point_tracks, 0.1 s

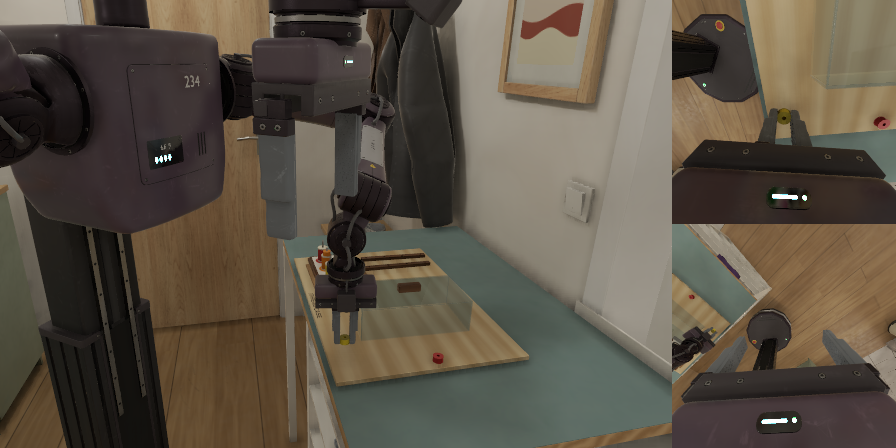R -14 -20 381, -1 94 34, -40 31 -87, 110. L 16 214 890, -1 94 34, 100 0 3, 18. Base. Camera 559, 1 -94 -34
0: (316.9, 40.8, 0.341)
1: (347.0, 180.0, 0.438)
2: (277.4, 222.3, 0.325)
10: (344.7, 278.5, 0.849)
11: (353.6, 335.1, 0.890)
12: (333.7, 335.2, 0.889)
base: (0.000, 0.000, 0.000)

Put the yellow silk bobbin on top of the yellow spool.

0: (316.7, 40.2, 0.342)
1: (346.9, 179.4, 0.438)
2: (277.4, 221.2, 0.326)
10: (342.0, 259.2, 0.890)
11: (346.0, 314.1, 0.931)
12: (335.9, 314.2, 0.930)
